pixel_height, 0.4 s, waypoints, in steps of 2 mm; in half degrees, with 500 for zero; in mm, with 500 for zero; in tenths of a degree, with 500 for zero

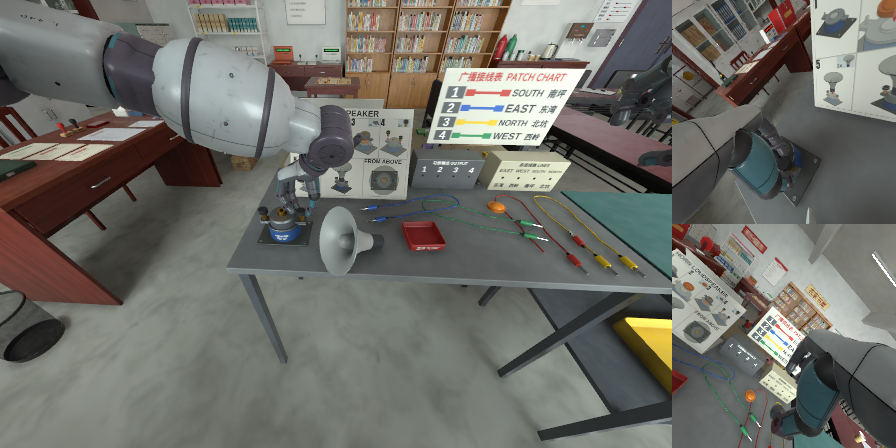R 461 129 348, 18 91 38, 1 -39 92, 40, tips 22 17 145, 22 99 147, 9 54 93. L -95 376 493, 0 100 -2, 83 -1 -55, 27, tips 21 -34 152, 26 -82 154, 5 -81 154. Base. Camera 1273, 0 66 75, 100 0 0

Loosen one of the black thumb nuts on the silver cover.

R632136572500500500501t499500500i499500499m500500501 L301208448500599498502t500501501i503498500m500499500 B501499500
